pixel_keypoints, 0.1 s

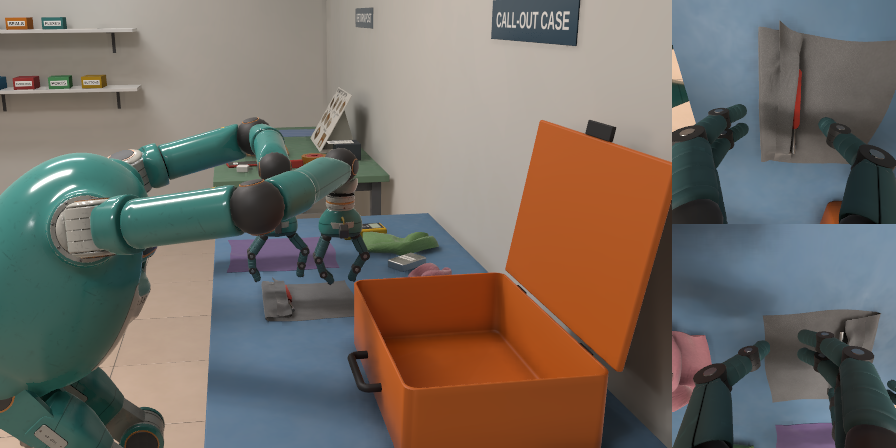R 10 107 1569, 1 96 27, -99 4 -13, 30, tips 0 -24 145, 12 23 146, -12 23 147. L -128 107 1660, 1 96 27, 99 -5 14, 79, tips 0 48 146, 12 -49 146, -12 -48 146. Base. Camera 1419, -1 -96 -27

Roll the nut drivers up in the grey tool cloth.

R503493500514573500493575500t500500500i500500500m500500500 L439503501462578500421582501t500499500i500502500m500502500
